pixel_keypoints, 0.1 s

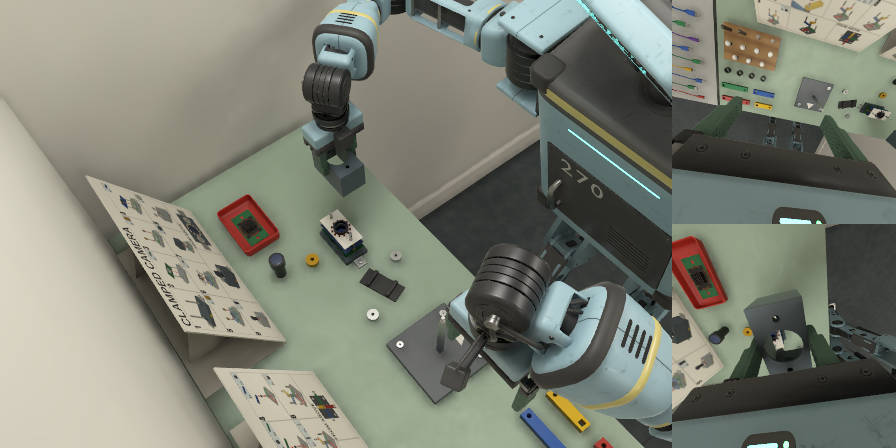R 3 -129 1299, 9 55 83, 81 -53 26, 58. L 194 182 825, 9 55 83, -58 -64 50, 110. Base. Camera 1208, -9 -55 -83

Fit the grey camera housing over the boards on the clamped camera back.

R494369483486441486512417483 L659651500 B500500500
